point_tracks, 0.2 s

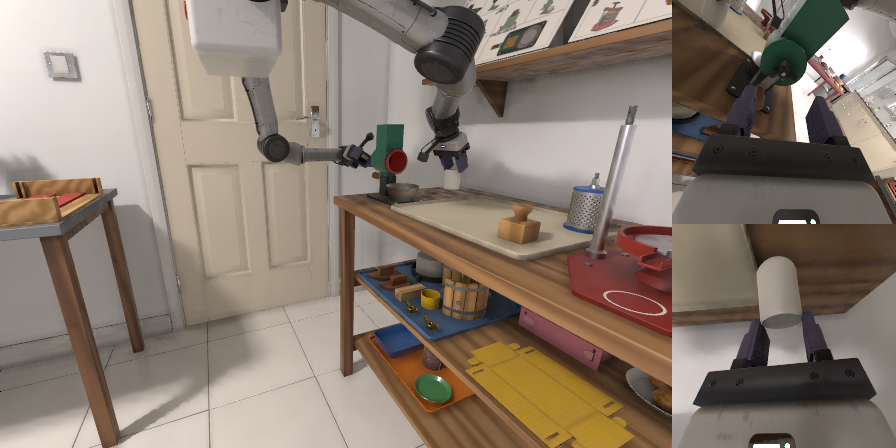R 380 -185 967, 43 75 51, -54 -24 81, 42. L 113 -250 1145, 38 25 -89, -80 -39 -45, 62. Base. Camera 953, 0 -96 -29
0: (445.7, 130.5, 0.906)
1: (463.6, 165.5, 0.942)
2: (446.7, 163.8, 0.992)
10: (351.5, 154.6, 1.252)
11: (356.8, 150.8, 1.126)
12: (373.4, 161.6, 1.164)
base: (0.000, 0.000, 0.000)

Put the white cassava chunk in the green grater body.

0: (443.2, 126.4, 0.897)
1: (459.8, 161.7, 0.938)
2: (445.5, 160.5, 0.980)
10: (351.5, 154.5, 1.252)
11: (356.8, 150.7, 1.126)
12: (373.3, 161.6, 1.164)
